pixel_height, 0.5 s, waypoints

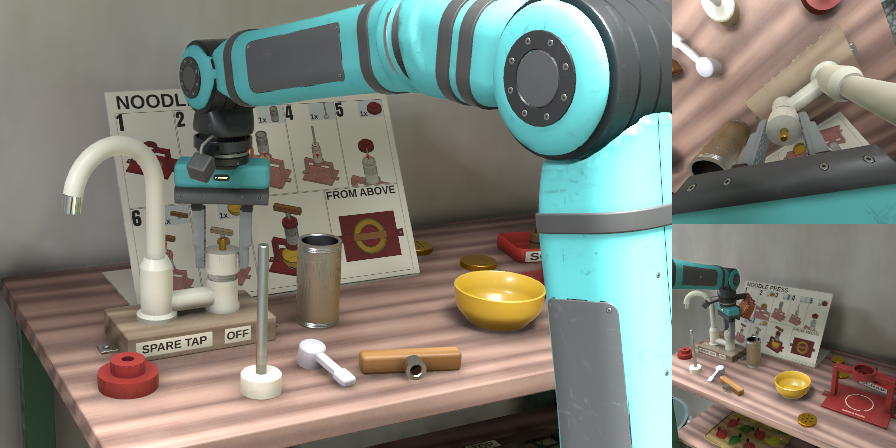R -124 415 1219, 0 100 0, -100 0 -4, 41. Camera 515, 1 29 96, 100 -4 0

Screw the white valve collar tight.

R222257099500538500511
